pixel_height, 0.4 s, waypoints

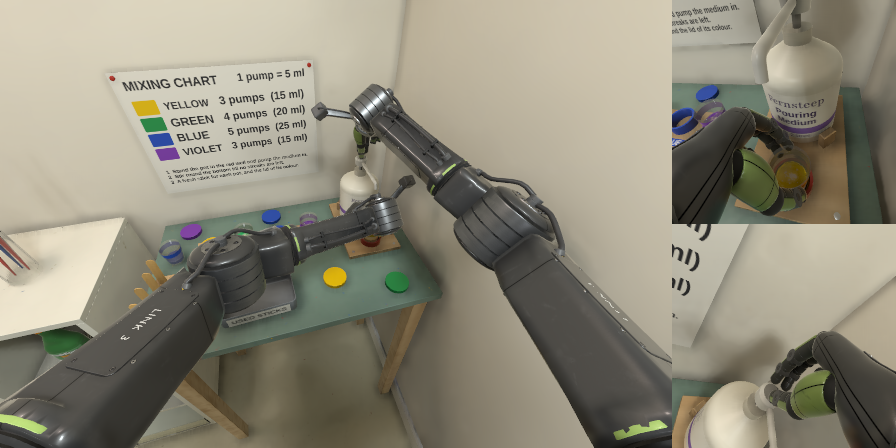R 69 346 648, 2 97 25, 15 -25 96, 5, tips 16 36 125, 23 56 126, 6 55 125, -10 41 66, -22 39 60. L 92 516 540, 33 89 32, 70 0 -71, 43, tips 15 -11 125, 23 -70 126, 6 -69 126, -10 -43 56, -22 -42 51. Base. Head 0 43. Camera 577, 0 68 73, 100 0 0

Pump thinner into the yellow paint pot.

R361159204500500500498t499502499i500500500m500501500r500500500l500500499 L368226062500500500485t501486499i499506499m501507498r500500500l501500500 B500500500
